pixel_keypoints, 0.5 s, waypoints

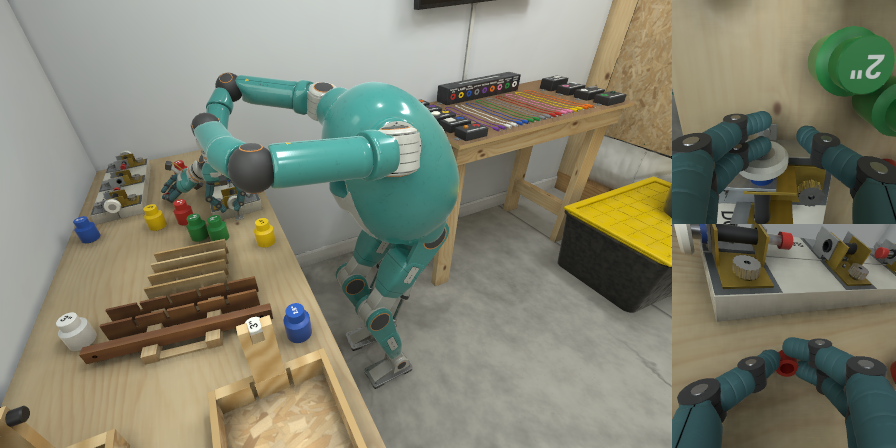R -570 -102 1179, -81 36 46, -2 -80 60, 6, tips 0 -11 145, 12 7 144, -12 16 147. L -310 -53 1018, 7 82 57, -93 26 -25, 20, tips 0 19 146, 12 -18 147, -12 -18 147. Base. Camera 1443, -7 -82 -57

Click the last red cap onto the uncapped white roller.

R354436507332461509333455503t500509497i500500500m500484493 L383416500384475499401468501t500500500i500500500m500500500 B500500500
